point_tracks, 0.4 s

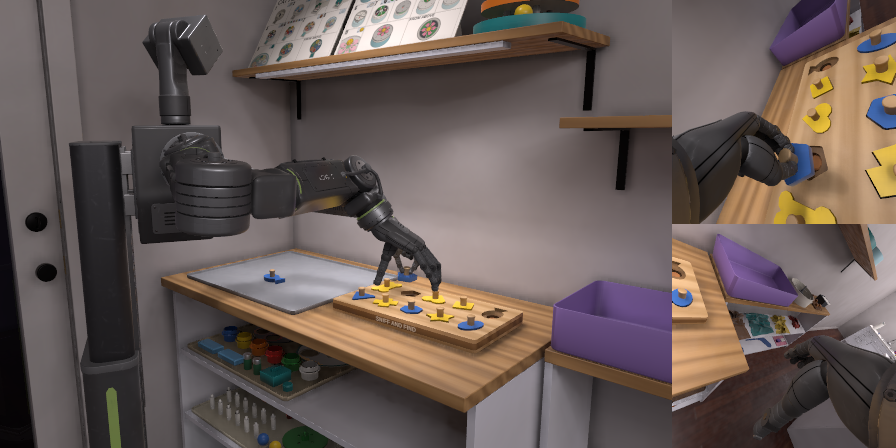R 122 101 921, 1 98 18, 98 3 -20, 81, tips 13 -10 103, 18 89 104, 3 90 105, -11 90 102, -24 88 86. L 193 125 1443, 0 98 18, -100 0 0, 9, tips 13 -29 104, 20 -50 105, 5 -51 104, -8 -36 47, -18 -35 43. Base. Camera 480, -1 -98 -18
0: (406.0, 212.9, 0.899)
1: (376.3, 279.0, 0.931)
2: (434.1, 282.0, 0.911)
3: (0.013, -0.010, 0.103)
4: (0.018, 0.089, 0.104)
5: (0.003, 0.090, 0.105)
6: (-0.011, 0.090, 0.102)
7: (-0.024, 0.088, 0.086)
10: (406.5, 225.6, 1.422)
11: (400.1, 268.6, 1.443)
12: (410.7, 268.6, 1.443)
13: (0.013, -0.029, 0.104)
14: (0.020, -0.050, 0.105)
15: (0.005, -0.051, 0.104)
16: (-0.008, -0.036, 0.047)
17: (-0.018, -0.035, 0.043)
base: (0.000, 0.000, 0.000)

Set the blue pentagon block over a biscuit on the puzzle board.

0: (405.6, 212.5, 0.899)
1: (375.9, 278.7, 0.931)
2: (433.7, 281.6, 0.911)
10: (409.7, 237.8, 1.419)
11: (405.4, 280.7, 1.440)
12: (412.7, 280.7, 1.439)
13: (0.014, -0.037, 0.102)
14: (0.019, -0.044, 0.103)
15: (0.005, -0.047, 0.102)
16: (-0.008, -0.035, 0.047)
